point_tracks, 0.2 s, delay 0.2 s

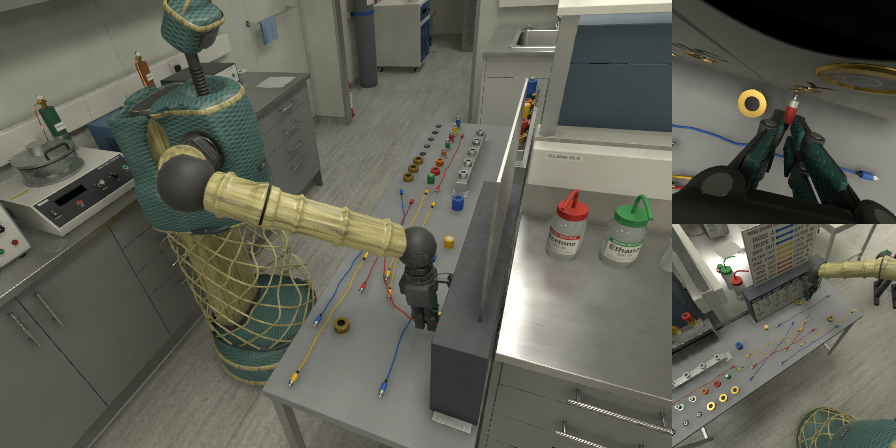R 220 233 1001, 23 80 55, -43 59 -68, 12. Camera 875, -12 -79 -60
0: (420.5, 283.6, 0.935)
1: (427.7, 314.3, 1.012)
2: (424.1, 324.1, 0.991)

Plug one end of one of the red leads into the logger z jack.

0: (423.7, 284.0, 0.933)
1: (430.4, 317.0, 1.005)
2: (428.1, 323.2, 0.991)
